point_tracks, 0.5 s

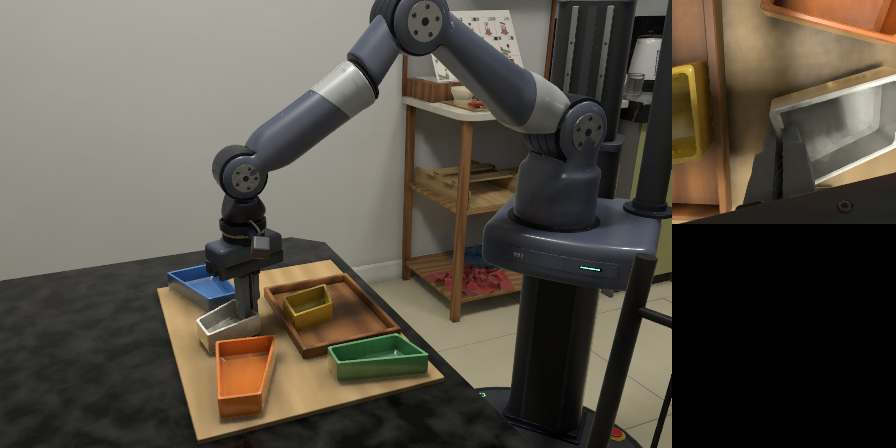R -138 134 959, 1 94 34, -75 23 -62, 3. Base. Camera 1249, -1 -94 -35
0: (242.9, 237.4, 0.917)
1: (253.6, 306.0, 0.966)
2: (241.2, 310.7, 0.951)
base: (0.000, 0.000, 0.000)

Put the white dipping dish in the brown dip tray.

0: (242.3, 203.6, 0.903)
1: (251.8, 275.0, 0.951)
2: (242.0, 279.3, 0.937)
